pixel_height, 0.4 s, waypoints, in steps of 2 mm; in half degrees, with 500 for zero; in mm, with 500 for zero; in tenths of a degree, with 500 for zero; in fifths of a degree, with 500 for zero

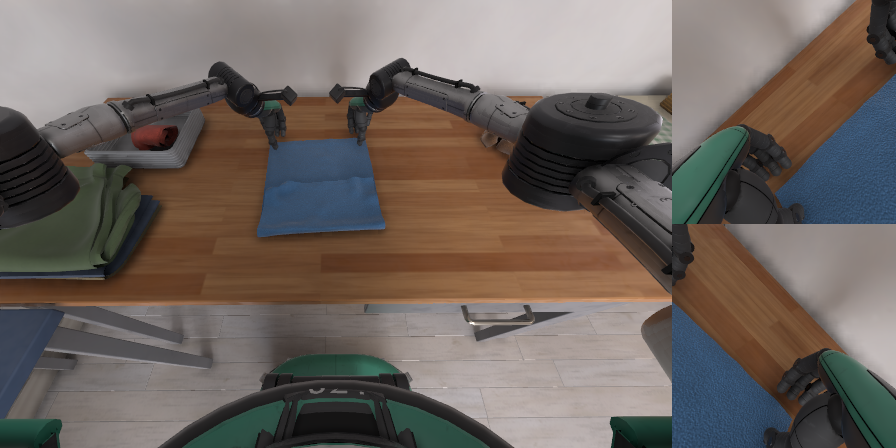R 58 439 586, -3 100 -2, -27 2 96, 40, tips 14 19 124, 21 74 125, 4 74 125, -13 75 122, -28 76 109. L -159 436 566, 3 100 -1, -13 -1 -99, 40, tips 14 -20 124, 21 -74 125, 4 -74 125, -13 -75 122, -28 -77 109. Base. Head 0 49. Camera 1268, 0 84 55, 100 0 0

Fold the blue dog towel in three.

R356137409502500500501t500500500i500500500m500500500r500499500l500501500 L278140411501500500501t500500500i500500500m500500500r500500500l500500500 B500500500 E499499
